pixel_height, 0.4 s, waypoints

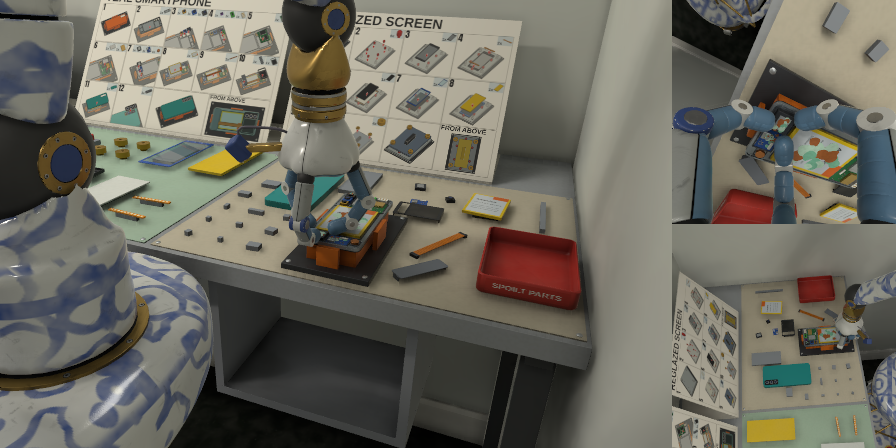R -12 286 581, 2 100 5, 35 -5 94, 20, tips 0 -18 132, 16 9 133, -16 9 132. Base. Camera 324, 1 42 91, 100 -3 0

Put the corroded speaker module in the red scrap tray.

R318234037500500500484t500501498i496497497m504498499 B500500500
